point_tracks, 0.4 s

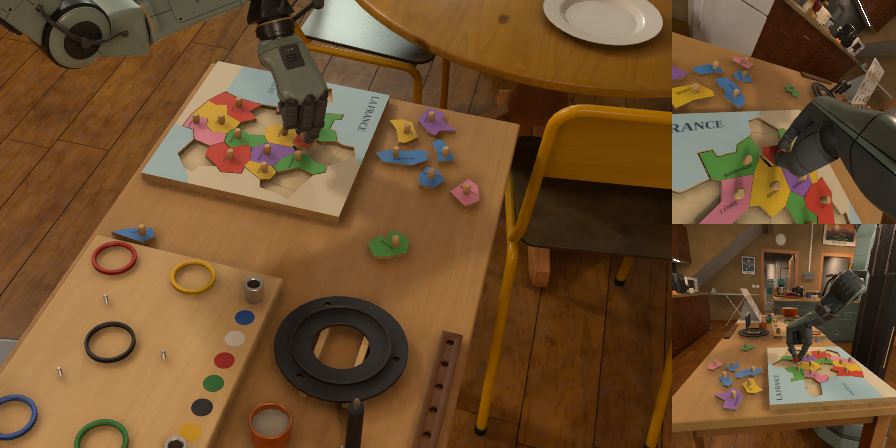R -53 -159 1581, -3 74 67, 46 60 -65, 0, tips 20 45 148, 21 70 150, 8 54 77, -14 51 68. Base. Camera 1019, 4 -73 -68
0: (304.1, 69.0, 1.501)
1: (301.1, 126.1, 1.588)
2: (306.2, 132.4, 1.575)
3: (0.020, 0.045, 0.148)
4: (0.021, 0.070, 0.150)
5: (0.008, 0.054, 0.077)
6: (-0.014, 0.051, 0.068)
base: (0.000, 0.000, 0.000)

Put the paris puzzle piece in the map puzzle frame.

0: (303.8, 71.1, 1.506)
1: (302.0, 128.4, 1.592)
2: (306.8, 134.8, 1.578)
3: (0.021, 0.054, 0.146)
4: (0.023, 0.062, 0.147)
5: (0.008, 0.053, 0.077)
6: (-0.014, 0.051, 0.069)
